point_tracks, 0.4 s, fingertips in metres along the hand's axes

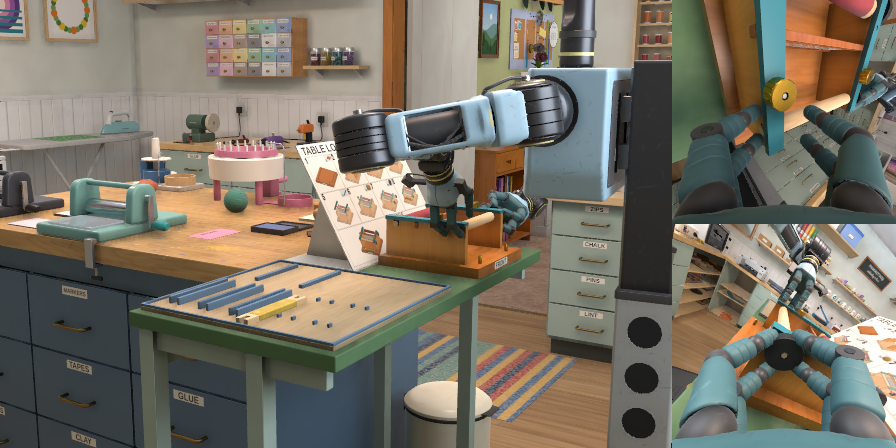R 369 -21 1943, -56 15 -82, -68 -64 35, 12, tips 21 -13 127, 19 15 129, -19 14 129, -19 -14 129. L 255 -7 1775, 34 68 65, 42 -73 53, 42, tips 19 28 131, 19 -31 132, -19 -31 132, -19 27 131. Base. Camera 435, 0 -98 -18
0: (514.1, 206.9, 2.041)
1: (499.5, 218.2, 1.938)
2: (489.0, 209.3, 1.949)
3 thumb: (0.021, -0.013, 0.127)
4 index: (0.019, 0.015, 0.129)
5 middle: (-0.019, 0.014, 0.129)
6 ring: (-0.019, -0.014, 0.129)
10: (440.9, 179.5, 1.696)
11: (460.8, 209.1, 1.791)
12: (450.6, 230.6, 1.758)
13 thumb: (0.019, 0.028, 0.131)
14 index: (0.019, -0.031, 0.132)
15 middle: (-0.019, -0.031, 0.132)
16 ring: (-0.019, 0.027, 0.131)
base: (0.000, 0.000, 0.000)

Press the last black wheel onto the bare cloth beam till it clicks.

0: (514.3, 206.7, 2.043)
1: (497.8, 216.2, 1.941)
2: (491.3, 210.8, 1.948)
3 thumb: (0.018, 0.017, 0.107)
4 index: (0.019, -0.030, 0.090)
5 middle: (-0.015, -0.030, 0.091)
6 ring: (-0.015, 0.030, 0.089)
10: (439.0, 180.9, 1.690)
11: (457.9, 212.8, 1.780)
12: (451.5, 226.9, 1.760)
13 thumb: (0.018, 0.028, 0.131)
14 index: (0.019, -0.008, 0.127)
15 middle: (-0.019, -0.007, 0.127)
